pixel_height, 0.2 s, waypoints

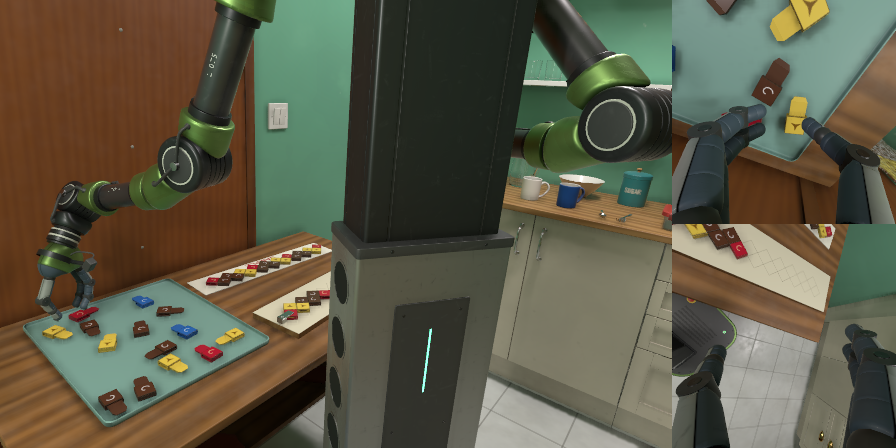R 212 326 986, -17 83 53, 25 -48 84, 126, tips 0 -75 146, 12 74 147, -12 74 147. L -567 504 860, 0 100 0, -33 0 -95, 39, tips 0 29 145, 12 -27 147, -12 -28 147. Base. Camera 570, 1 31 95, 100 -5 0

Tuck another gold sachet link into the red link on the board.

R418227244500500500500i500500500m500500500 L051310061500503501500t500500500i500500500m500500500 B500500500
